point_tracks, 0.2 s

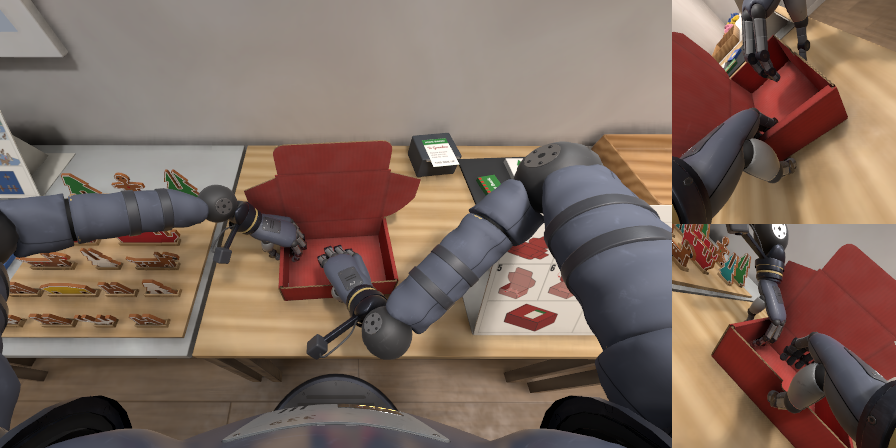R -10 117 620, -16 24 96, -38 -91 17, 52, tips 15 13 124, 21 80 125, 4 80 125, -13 80 122, -27 83 109. L -124 79 707, 0 57 82, -100 4 -2, 26, tips 14 -27 124, 21 -67 126, 4 -67 126, -13 -68 122, -28 -69 109. Base. Head 0 56. Camera 1449, 0 -57 -82
0: (339.9, 272.5, 0.505)
1: (336.8, 292.5, 0.614)
2: (324.1, 261.3, 0.626)
3: (0.015, 0.013, 0.124)
4: (0.021, 0.080, 0.125)
5: (0.004, 0.080, 0.125)
6: (-0.013, 0.080, 0.122)
7: (-0.027, 0.083, 0.109)
10: (276.7, 228.4, 0.608)
11: (275.7, 255.5, 0.706)
12: (294.2, 254.8, 0.707)
13: (0.014, -0.027, 0.124)
14: (0.021, -0.067, 0.126)
15: (0.004, -0.067, 0.126)
16: (-0.013, -0.068, 0.122)
17: (-0.028, -0.069, 0.109)
base: (0.000, 0.000, 0.000)
head: (0.000, 0.969)

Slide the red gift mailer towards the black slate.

0: (339.8, 272.4, 0.505)
1: (336.7, 292.4, 0.614)
2: (324.0, 261.2, 0.626)
10: (276.7, 228.3, 0.608)
11: (275.7, 255.4, 0.707)
12: (294.1, 254.7, 0.708)
13: (0.015, -0.026, 0.124)
17: (-0.028, -0.070, 0.109)
base: (0.006, 0.000, 0.000)
